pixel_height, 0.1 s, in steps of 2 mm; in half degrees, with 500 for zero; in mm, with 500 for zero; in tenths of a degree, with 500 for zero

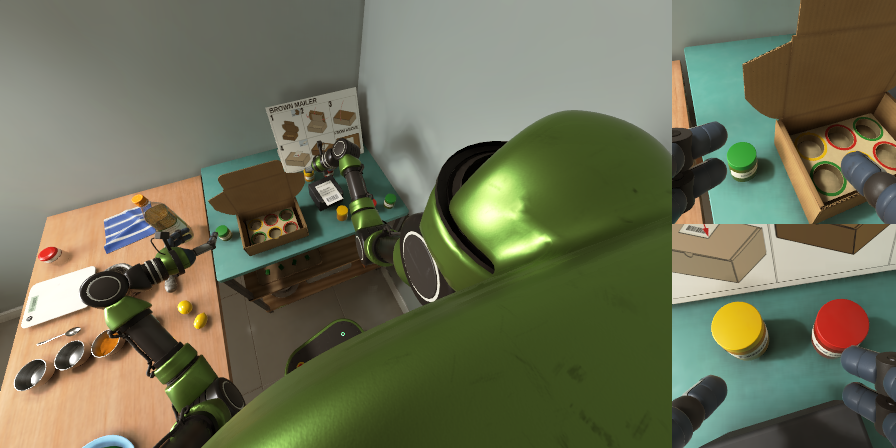R -69 738 703, -17 83 54, 95 -1 30, 66, tips 0 -42 146, 12 41 147, -12 41 146. L -403 602 310, 4 50 86, 100 0 -5, 65, tips 0 42 145, 12 -41 147, -12 -41 147. Base. Camera 1654, 0 87 50, 100 0 0

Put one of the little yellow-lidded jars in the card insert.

R310165450503513501499t500500499i500500500m500500500 L199234526500500500501t500501500i500499500m500499500
